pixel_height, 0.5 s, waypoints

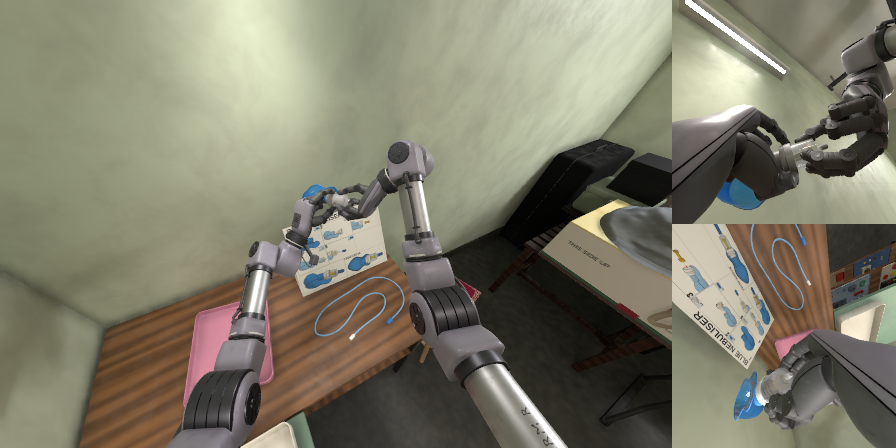R 17 402 510, -87 24 43, 0 88 -48, 26, tips 15 26 124, 22 69 125, 5 65 125, -12 43 56, -28 40 51. L -14 413 523, 71 4 70, 19 95 -25, 20, tips 15 -24 124, 23 -73 125, 5 -45 63, -12 -43 56, -28 -40 51. Base. Head -13 44. Camera 866, 0 70 72, 100 0 0

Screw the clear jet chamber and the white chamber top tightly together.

R342199465500501500485t507541481i498476491m500483492r500500500l500499500 L330200453500500500485t509457480i497541481m500500500r500500500l500500500 B500500500 E500500
